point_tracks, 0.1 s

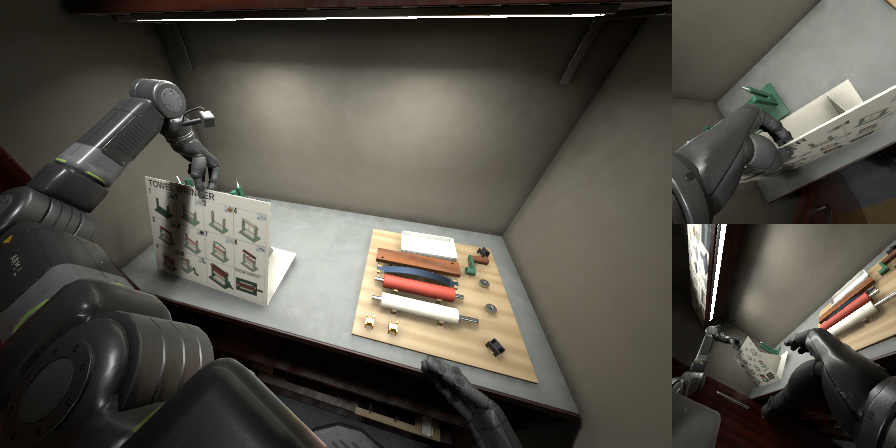R 137 265 320, -95 -25 20, 32 -64 70, 96, tips 15 -12 123, 21 106 124, 4 106 125, -13 107 122, -28 104 102. L -349 -81 594, -13 97 20, -23 17 -96, 0, tips 15 -39 124, 24 -51 125, 7 -52 125, -10 -41 57, -22 -41 52. Base. Head 34 40. Camera 591, 0 -76 -64
0: (524.5, 446.7, 0.296)
1: (429.8, 465.5, 0.279)
2: (431.3, 364.9, 0.361)
3: (0.015, -0.012, 0.123)
4: (0.021, 0.106, 0.124)
5: (0.004, 0.106, 0.125)
6: (-0.013, 0.107, 0.122)
7: (-0.028, 0.104, 0.102)
10: (204.2, 145.3, 0.570)
11: (200.6, 192.5, 0.585)
12: (206.5, 192.3, 0.604)
13: (0.015, -0.039, 0.124)
14: (0.024, -0.051, 0.125)
15: (0.007, -0.052, 0.125)
16: (-0.010, -0.041, 0.057)
17: (-0.022, -0.041, 0.052)
base: (0.000, 0.000, 0.000)
head: (0.602, 0.700)

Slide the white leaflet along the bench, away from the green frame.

0: (524.6, 447.0, 0.296)
1: (429.9, 465.8, 0.279)
2: (431.4, 365.0, 0.360)
10: (214.5, 146.2, 0.560)
11: (210.5, 194.2, 0.574)
12: (216.2, 193.9, 0.593)
13: (0.020, -0.075, 0.104)
14: (0.018, -0.032, 0.116)
15: (0.004, -0.036, 0.115)
16: (-0.010, -0.042, 0.056)
17: (-0.022, -0.042, 0.051)
